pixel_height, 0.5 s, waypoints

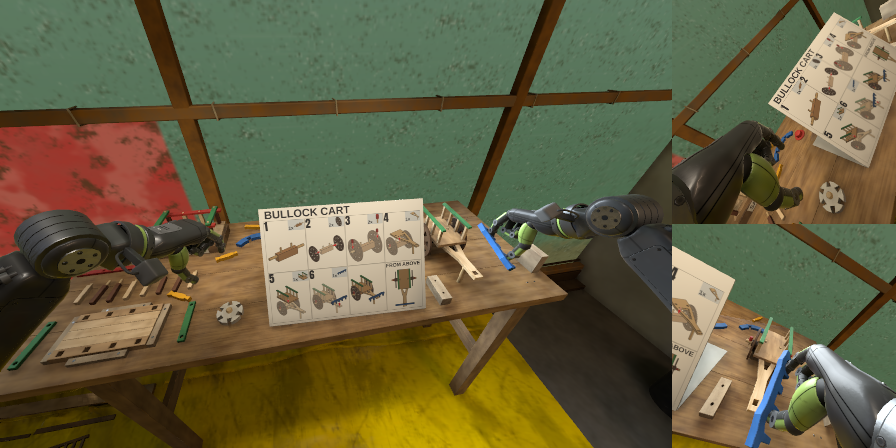R 400 388 451, -20 97 13, -4 -14 99, 38, tips 14 11 124, 15 82 125, 6 45 63, -10 43 56, -22 42 50. L -264 355 357, 2 97 25, -42 24 -88, 41, tips 15 -9 124, 15 -85 126, 6 -43 74, -10 -40 66, -22 -39 60. Base. Camera 580, 0 58 81, 100 0 0

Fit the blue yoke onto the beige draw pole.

R491253162509558535485t503529495i503471494m500500500r500499500l501500500 L206262226500500500501t500501500i500500500m500500499r500500500l500500500 B500500500
